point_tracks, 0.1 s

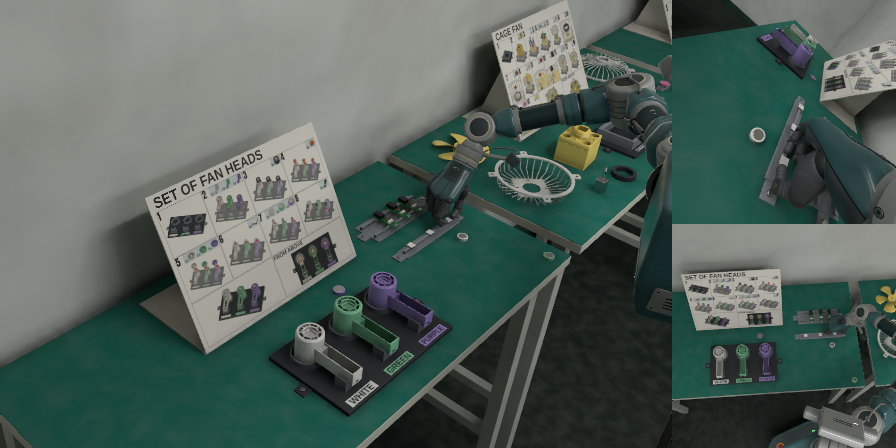R 253 -4 1833, -7 82 57, -66 39 -64, 8, tips 18 30 106, 18 64 107, 6 43 74, -10 40 66, -22 39 60. Base. Camera 1035, 7 -82 -57
0: (454.1, 176.7, 1.765)
1: (449.4, 219.0, 1.842)
2: (442.5, 223.8, 1.824)
3: (0.018, 0.030, 0.106)
4: (0.018, 0.064, 0.107)
5: (0.006, 0.043, 0.074)
6: (-0.010, 0.040, 0.066)
7: (-0.022, 0.039, 0.060)
base: (0.000, 0.000, 0.000)

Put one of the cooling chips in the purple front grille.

0: (454.2, 176.7, 1.764)
1: (448.7, 219.6, 1.840)
2: (443.3, 223.3, 1.826)
3: (0.018, 0.034, 0.106)
4: (0.018, 0.059, 0.107)
7: (-0.021, 0.039, 0.060)
